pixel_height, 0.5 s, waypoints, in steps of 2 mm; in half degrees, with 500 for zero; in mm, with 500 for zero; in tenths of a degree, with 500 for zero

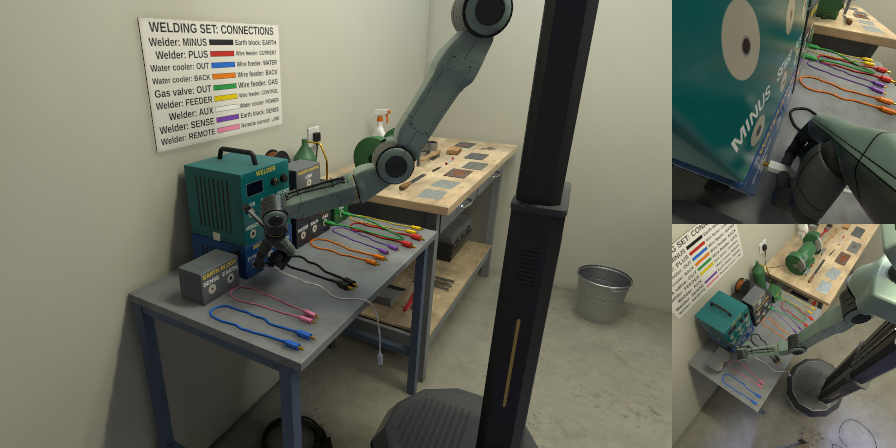R -224 649 1270, -48 88 0, 53 30 79, 1, tips 23 40 128, 25 68 130, 8 54 76, -14 52 68. Base. Camera 1480, 0 37 93, 100 0 0

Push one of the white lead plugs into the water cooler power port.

R258267416501492502499t504523488i505479486m500500500r500500500 B500500500
